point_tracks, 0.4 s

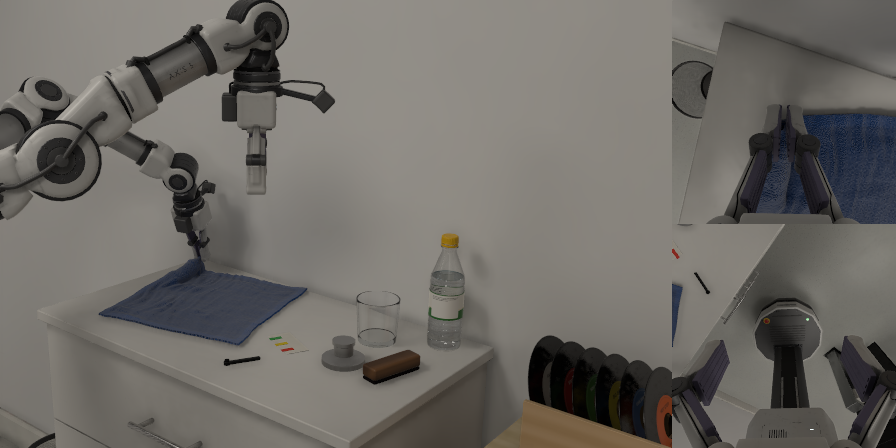R -110 -54 1217, -2 96 27, 7 28 -96, 96. L -306 66 1990, 12 81 58, 92 13 -37, 4. Camera 672, 2 -96 -28
0: (256.0, 98.0, 1.184)
1: (256.7, 174.8, 1.272)
2: (255.2, 194.2, 1.161)
10: (189.4, 209.2, 1.920)
11: (205.3, 252.8, 1.985)
12: (196.1, 251.3, 1.994)

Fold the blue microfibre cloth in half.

0: (255.7, 97.8, 1.183)
1: (256.4, 174.7, 1.271)
2: (254.9, 194.1, 1.160)
10: (212.3, 183.6, 1.878)
11: (228.5, 228.7, 1.944)
12: (218.4, 227.3, 1.953)
